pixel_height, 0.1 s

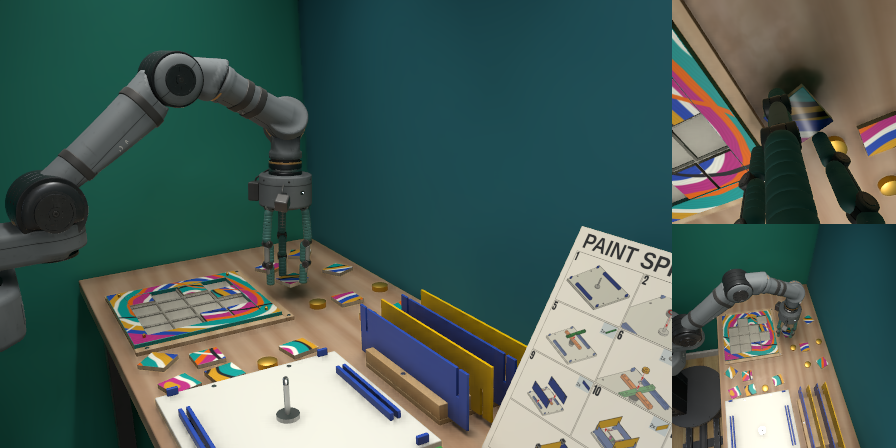R -120 472 1338, -6 100 -6, 73 9 68, 57. Base. Camera 522, -1 27 96, 100 5 0

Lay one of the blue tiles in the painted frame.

R257270067500508501498 B500500500
